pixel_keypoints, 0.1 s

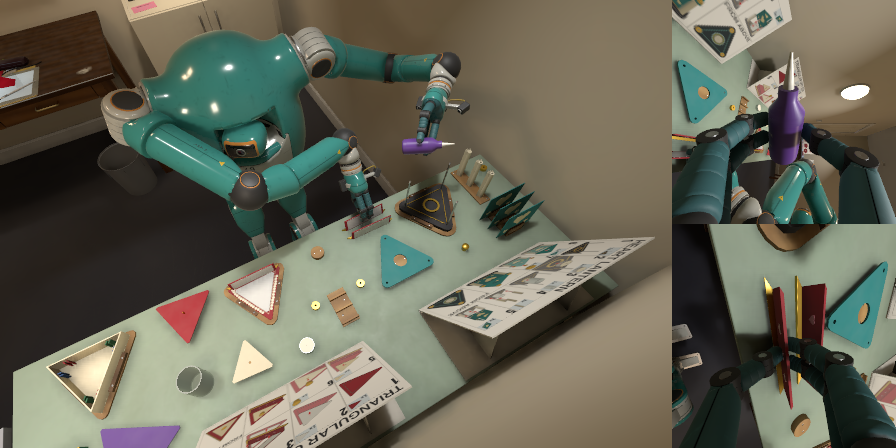R 85 -28 1025, 27 83 49, 36 38 -85, 0, tips 0 -9 145, 12 7 147, -12 8 146. L 204 -191 800, -34 90 -27, -29 -37 -88, 31, tips 0 26 145, 12 -22 147, -12 -23 147. Base. Camera 886, -5 -53 -85

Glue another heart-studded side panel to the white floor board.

R517432500t500508496i500494498m500494497 L597319500583373508585385492t500489497i500510497m500508498 B500500500
